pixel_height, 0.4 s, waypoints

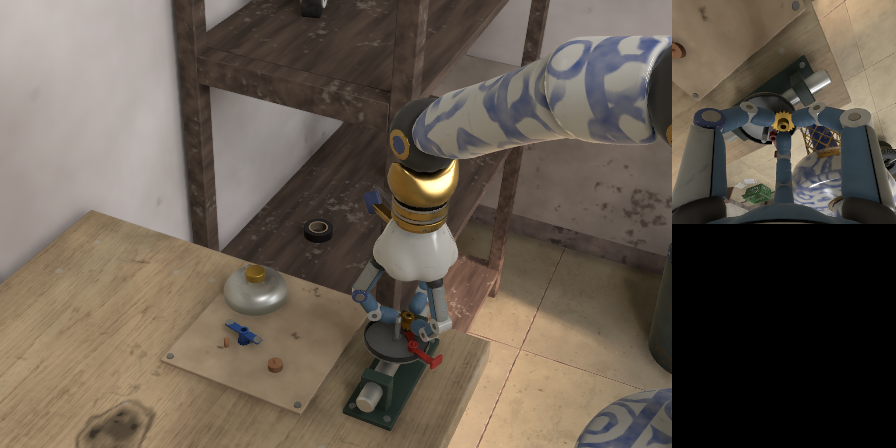R 106 709 779, 1 100 0, 100 -1 0, 22, tips 0 -20 133, 16 9 133, -16 9 133. Camera 784, 2 59 81, 100 -3 0

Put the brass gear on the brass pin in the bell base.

R407324069500500500485t500501499i498500499m502499499
